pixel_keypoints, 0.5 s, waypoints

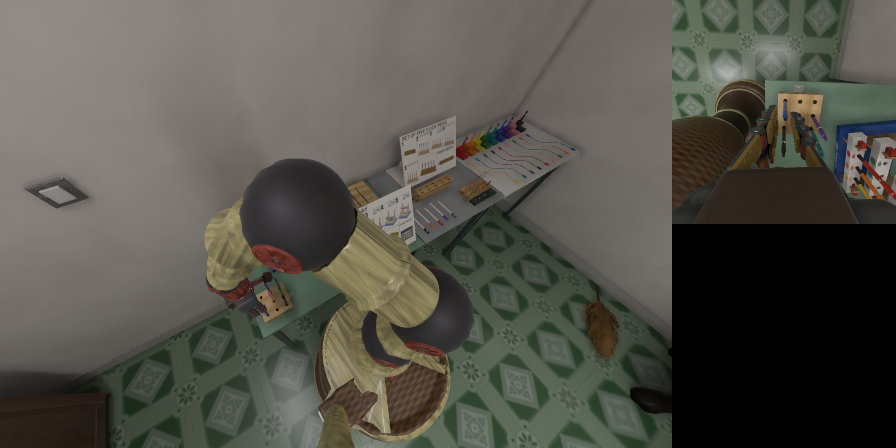R -270 285 768, -1 57 82, -58 -67 46, 20. Camera 969, 0 -57 -82

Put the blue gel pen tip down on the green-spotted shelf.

R416610552426632545422619544
